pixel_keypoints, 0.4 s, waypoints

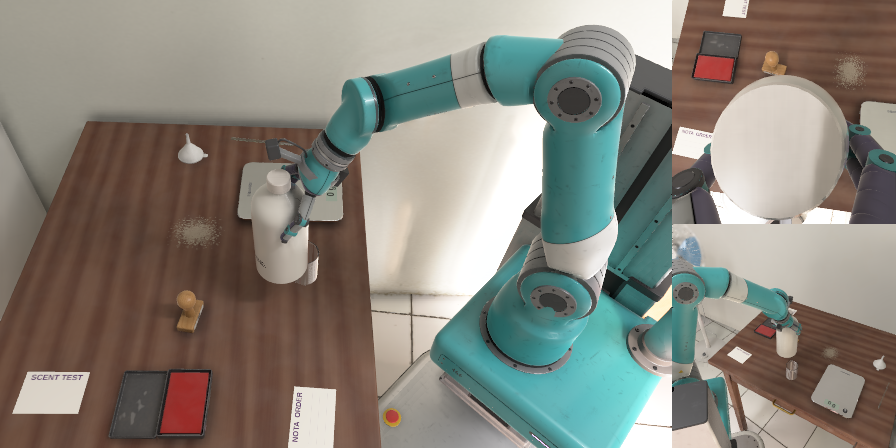R -82 -19 853, -56 61 56, -18 -75 64, 79, tips 0 -48 122, 10 46 123, -10 46 123. Camera 873, 6 -65 -76

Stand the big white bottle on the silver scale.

R486324594441406616457360599t500532497i500473498m500474498
